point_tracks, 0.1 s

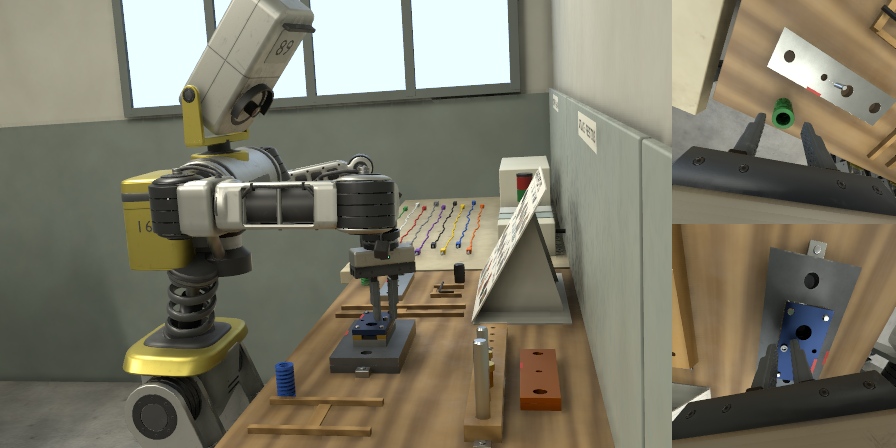R 89 161 1527, 7 99 16, -98 10 -18, 18. L 73 68 2057, 7 98 16, 5 16 -99, 50. Base. Camera 485, -7 -98 -16
0: (380.2, 246.8, 1.508)
1: (394.4, 310.5, 1.531)
2: (374.0, 312.9, 1.524)
10: (361.8, 202.4, 2.038)
11: (366.2, 253.7, 2.023)
12: (363.8, 248.3, 2.092)
base: (0.000, 0.000, 0.000)

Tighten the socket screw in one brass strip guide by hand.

0: (380.4, 246.8, 1.509)
1: (395.9, 310.4, 1.531)
2: (372.5, 313.1, 1.523)
10: (361.8, 202.4, 2.038)
11: (366.2, 253.8, 2.023)
12: (363.8, 248.3, 2.092)
